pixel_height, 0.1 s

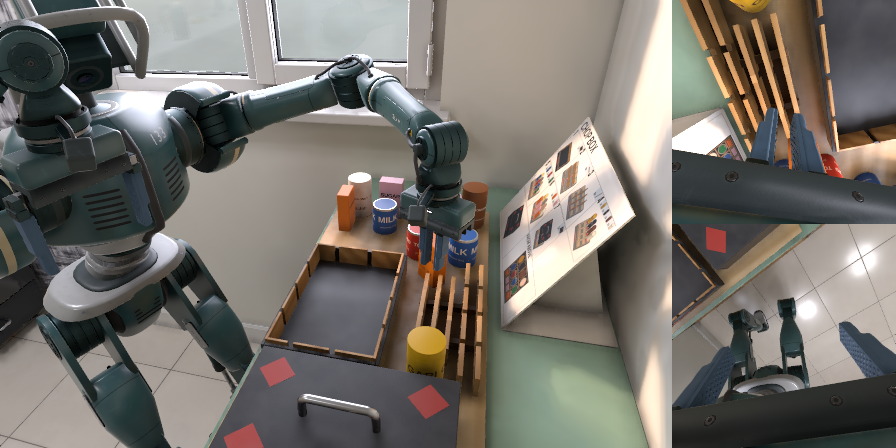R -299 296 465, 0 100 0, -60 0 -80, 110. L 138 482 641, -1 100 0, -73 -1 69, 15. Base. Camera 638, -3 53 85, 100 5 0

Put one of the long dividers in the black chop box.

R098236342 L455279112500464500500 B500500500
